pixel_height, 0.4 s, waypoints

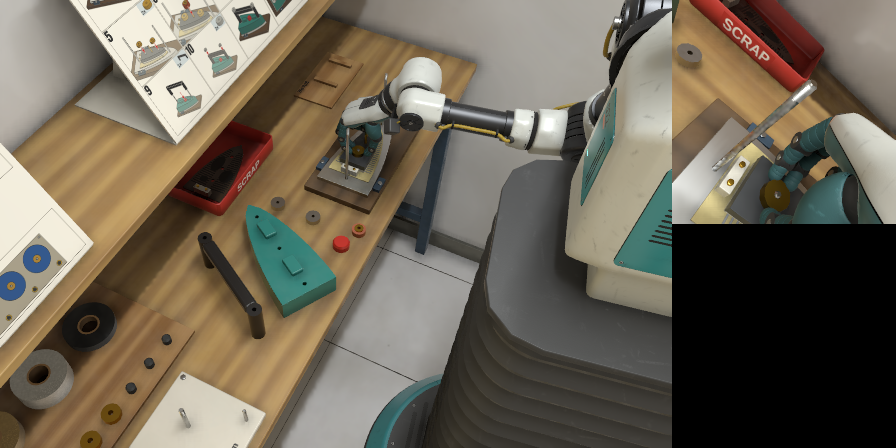R 55 969 945, 0 100 0, -94 0 35, 22, tips 16 28 124, 24 65 126, 6 64 125, -10 40 65, -21 39 59. Base. Camera 1035, 1 79 61, 100 -1 0

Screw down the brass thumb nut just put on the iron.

R357148065500531500483t501516496i499493498m500493498r500500498l500500498 B500500500
